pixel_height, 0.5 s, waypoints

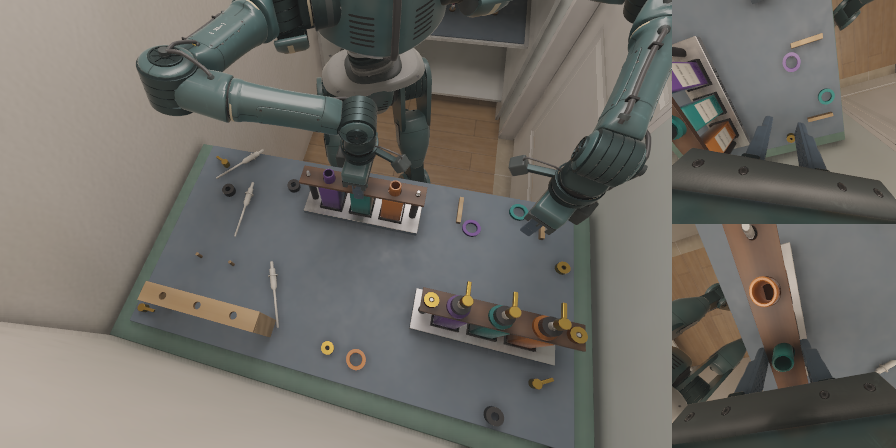R -2 643 373, 1 100 1, -26 1 -97, 45. L 320 602 251, 0 100 0, 70 0 72, 32. Base. Camera 783, -8 91 40, 100 9 0

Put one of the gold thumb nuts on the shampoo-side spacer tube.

R361182144499500500515 L535222176499500499500 B500500500
